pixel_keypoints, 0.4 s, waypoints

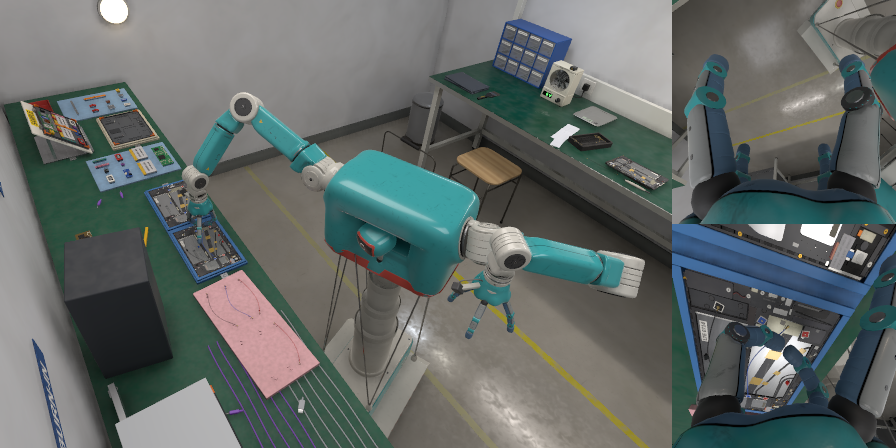R -485 6 1653, -7 74 67, 99 -2 13, 3, tips 0 -8 111, 96 0 108, 0 8 111, -96 0 109. L 339 209 1064, -7 74 67, -83 -41 37, 126, tips 0 73 123, 73 0 123, 0 -73 123, -73 0 123. Base. Camera 1181, 7 -74 -67

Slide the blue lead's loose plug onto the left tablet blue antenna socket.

R364473510365510509372509510t500500500i500500500m500500500r500500500 L658581500 B500500500
